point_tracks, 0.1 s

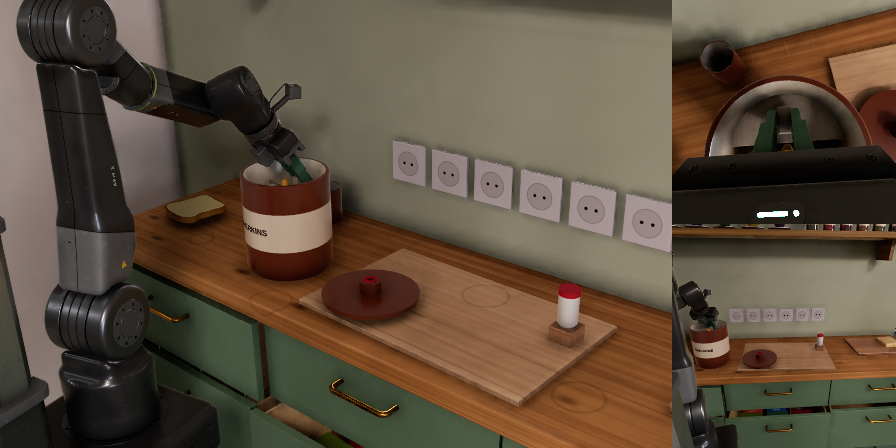R -67 -92 1601, 48 61 63, 61 29 -74, 15. Camera 718, -4 -92 -40
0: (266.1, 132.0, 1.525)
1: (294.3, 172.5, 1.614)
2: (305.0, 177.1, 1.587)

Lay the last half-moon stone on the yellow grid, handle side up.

0: (266.2, 134.0, 1.526)
1: (296.7, 175.3, 1.609)
2: (302.8, 178.0, 1.594)
